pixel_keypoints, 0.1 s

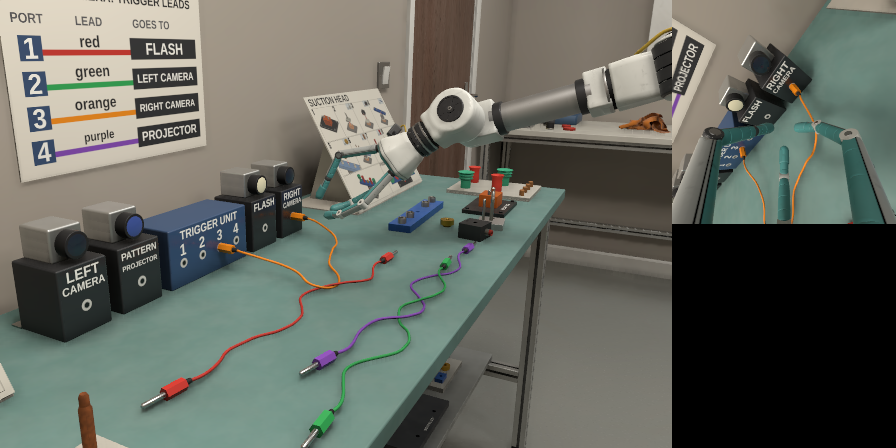R -14 -36 1145, -77 52 36, 59 81 8, 36, tips 0 -24 199, 21 12 200, -21 12 200. Base. Camera 371, 0 -96 -28

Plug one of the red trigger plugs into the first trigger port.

R535424455471465438492504444t500499500i500500500m500500500 B500500500
